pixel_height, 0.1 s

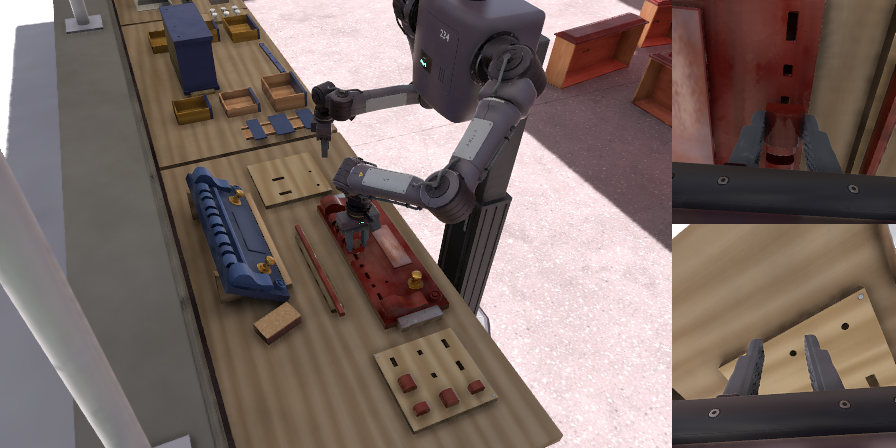R -26 1034 1477, 0 100 0, -7 0 -100, 37. L 70 1069 1064, 0 100 0, -93 0 -38, 33. Base. Camera 1137, 1 68 73, 100 -1 0

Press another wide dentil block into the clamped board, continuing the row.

R324149104500500500500 L355248054500500501467
